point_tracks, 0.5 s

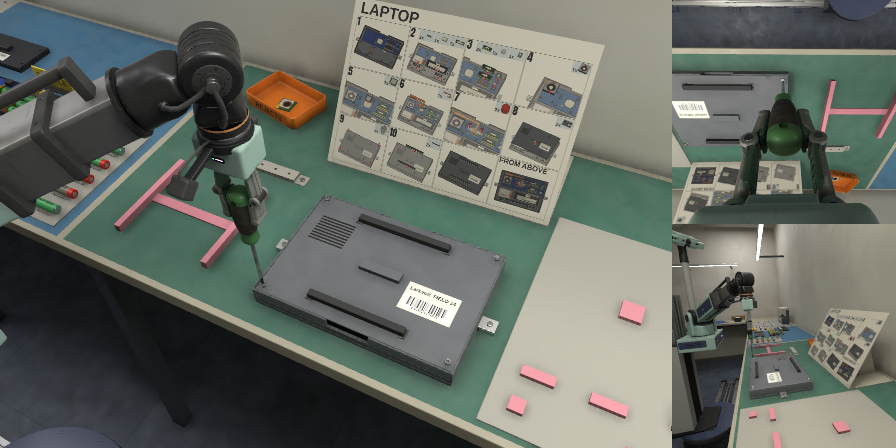R -125 -22 862, 6 67 74, -90 -29 33, 31. Base. Camera 820, -6 -67 -74
0: (227.0, 138.9, 0.773)
1: (259.2, 212.2, 0.854)
2: (227.2, 201.7, 0.871)
base: (0.000, 0.000, 0.000)

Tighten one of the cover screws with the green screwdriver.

0: (226.4, 140.9, 0.771)
1: (252.7, 199.9, 0.871)
2: (232.1, 218.5, 0.849)
